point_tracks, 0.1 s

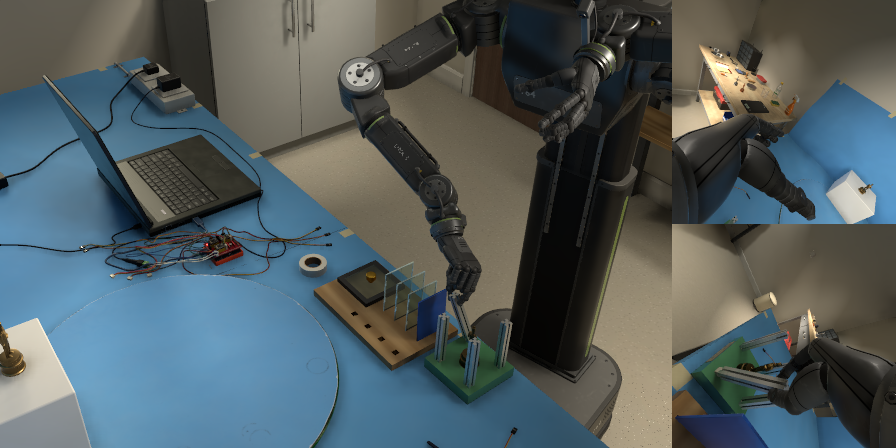R 228 140 1508, -23 96 18, 63 28 -73, 4, tips 15 26 104, 15 48 106, 6 38 53, -9 36 47, -18 35 43. L 296 -177 1198, -92 37 10, -19 -67 71, 81, tips 13 10 103, 18 -89 104, 3 -89 105, -11 -90 102, -24 -88 86. Base. Camera 1142, 0 -80 -59
0: (472.0, 236.6, 1.486)
1: (450.9, 294.9, 1.516)
2: (460.3, 299.4, 1.499)
3: (0.015, 0.026, 0.104)
4: (0.015, 0.048, 0.106)
5: (0.006, 0.038, 0.053)
6: (-0.009, 0.036, 0.047)
7: (-0.018, 0.035, 0.043)
10: (608.1, 74.1, 1.186)
11: (519.7, 87.0, 1.234)
12: (544.5, 125.0, 1.162)
13: (0.013, 0.010, 0.103)
14: (0.018, -0.089, 0.104)
15: (0.003, -0.089, 0.105)
16: (-0.011, -0.090, 0.102)
17: (-0.024, -0.088, 0.086)
base: (0.000, 0.000, 0.000)

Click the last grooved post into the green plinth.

0: (489.9, 239.5, 1.484)
1: (461.2, 295.4, 1.512)
2: (469.3, 300.0, 1.499)
3: (0.016, 0.040, 0.099)
4: (0.016, 0.034, 0.100)
6: (-0.009, 0.035, 0.047)
10: (608.3, 74.2, 1.186)
11: (519.9, 87.1, 1.234)
12: (544.6, 125.1, 1.162)
